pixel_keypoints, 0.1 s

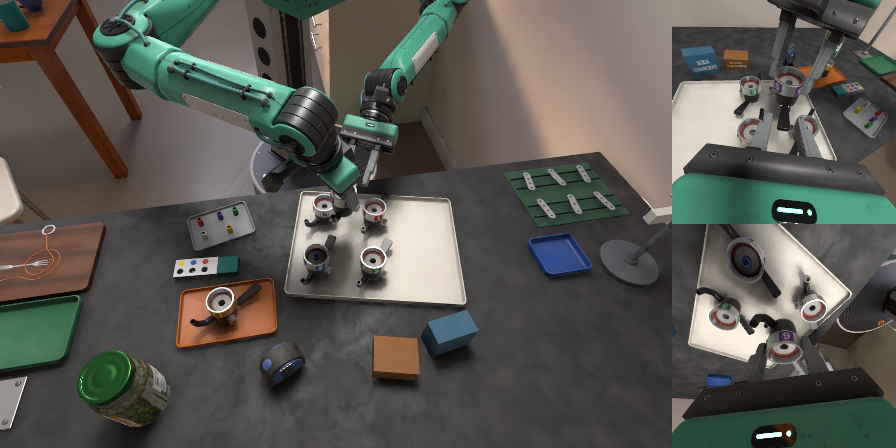R 12 -57 692, 26 40 88, -64 -60 47, 49. L 40 -96 754, -31 94 -12, -93 -28 22, 34. Camera 655, 0 -61 -79

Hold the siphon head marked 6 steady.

R487400500516467503496440496 L536350500
